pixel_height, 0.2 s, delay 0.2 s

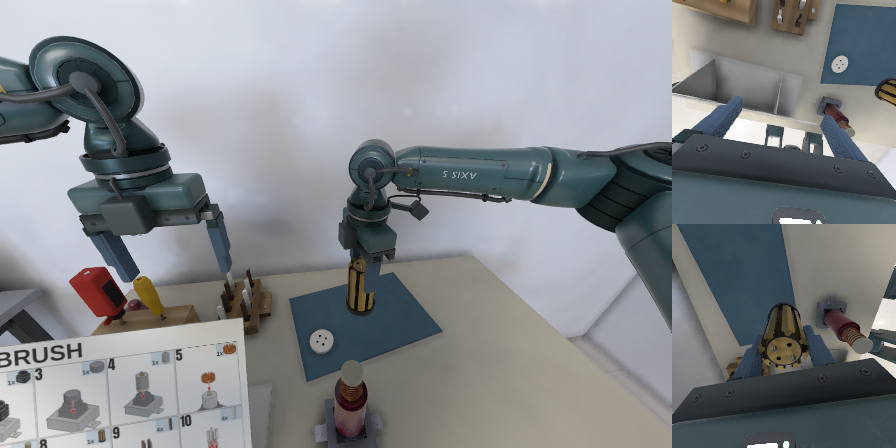R 50 291 322, -1 100 1, 33 1 -94, 53. L -214 199 236, 0 100 0, 99 0 15, 110. Base. Head -9 29. Camera 530, 0 49 87, 100 0 0

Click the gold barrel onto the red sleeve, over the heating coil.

R352282294500469499490 L177265331 B500500500
